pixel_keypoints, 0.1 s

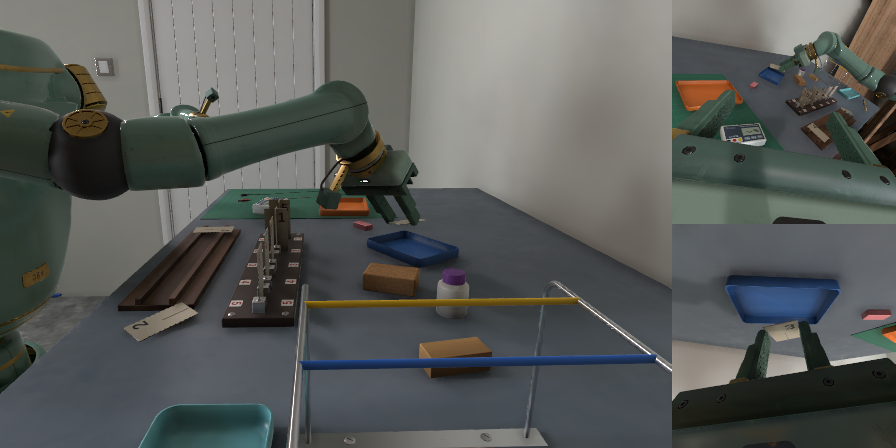R 104 -13 698, 49 63 60, -75 -4 66, 35. L -241 -205 1002, 72 29 -63, -66 4 -75, 110. Camera 237, 0 -97 -26

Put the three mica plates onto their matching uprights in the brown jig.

R530413515570492524561489493 L368355500
